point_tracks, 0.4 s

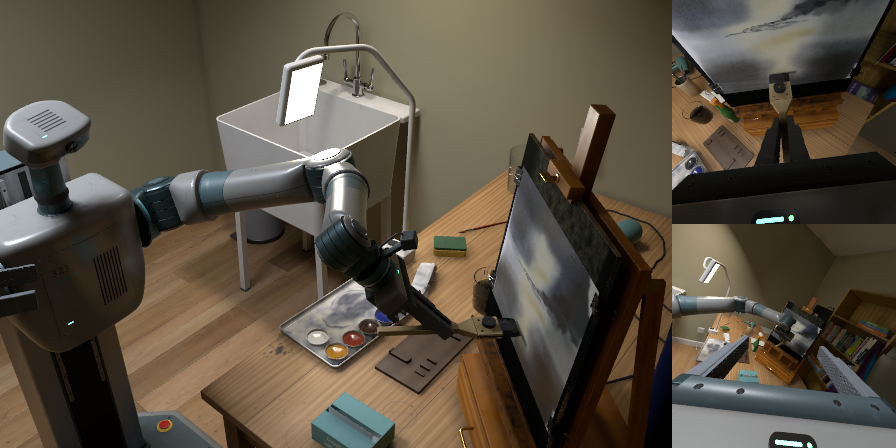R -415 84 885, 91 -18 38, 41 18 -89, 128. L 190 181 1161, 69 58 43, 7 54 -84, 13. Base. Camera 1147, -1 -84 -54
0: (-76.0, 305.8, 0.839)
1: (26.6, 272.2, 0.951)
2: (26.0, 301.7, 0.819)
10: (398.4, 289.4, 1.109)
11: (444.6, 332.4, 1.147)
12: (440.8, 319.8, 1.175)
base: (0.000, 0.000, 0.000)

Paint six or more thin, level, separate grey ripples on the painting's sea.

0: (-76.7, 306.0, 0.839)
1: (26.0, 272.4, 0.951)
2: (25.2, 301.8, 0.819)
10: (398.6, 285.4, 1.100)
11: (444.4, 326.3, 1.143)
12: (442.1, 318.7, 1.160)
